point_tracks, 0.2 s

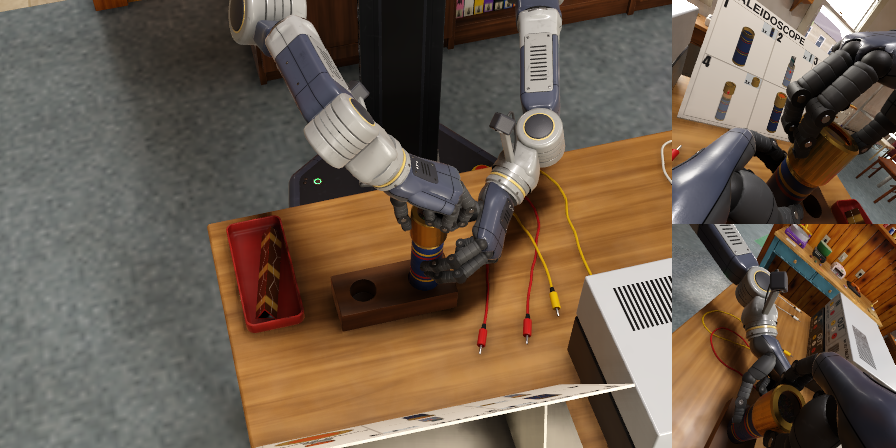R 125 -5 1445, 3 62 79, 99 -10 4, 42, tips 15 18 124, 24 76 125, 6 76 125, -10 41 62, -21 39 56. L 127 41 1503, -89 41 20, -22 -77 61, 35, tips 15 -21 124, 23 -70 125, 6 -72 125, -10 -43 56, -22 -42 51. Base. Camera 1311, -4 -62 -79
0: (431.2, 159.5, 1.351)
1: (405.0, 221.5, 1.444)
2: (451.1, 216.6, 1.446)
3: (0.015, 0.018, 0.124)
4: (0.024, 0.076, 0.125)
5: (0.006, 0.076, 0.125)
6: (-0.010, 0.041, 0.062)
7: (-0.021, 0.039, 0.056)
10: (505.7, 217.2, 1.479)
11: (421.0, 237.1, 1.519)
12: (431.6, 268.2, 1.486)
13: (0.015, -0.021, 0.124)
14: (0.023, -0.070, 0.125)
15: (0.006, -0.072, 0.125)
16: (-0.010, -0.043, 0.056)
17: (-0.022, -0.042, 0.051)
base: (0.000, 0.000, 0.000)

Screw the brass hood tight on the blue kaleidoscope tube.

0: (431.7, 159.8, 1.351)
1: (411.3, 215.1, 1.451)
2: (445.6, 223.1, 1.440)
3: (0.019, 0.054, 0.113)
4: (0.022, 0.057, 0.120)
5: (0.006, 0.057, 0.119)
6: (-0.010, 0.041, 0.060)
7: (-0.021, 0.039, 0.054)
10: (506.1, 217.3, 1.479)
11: (422.8, 241.3, 1.515)
12: (430.6, 264.1, 1.491)
13: (0.016, -0.056, 0.112)
14: (0.022, -0.054, 0.121)
15: (0.006, -0.054, 0.118)
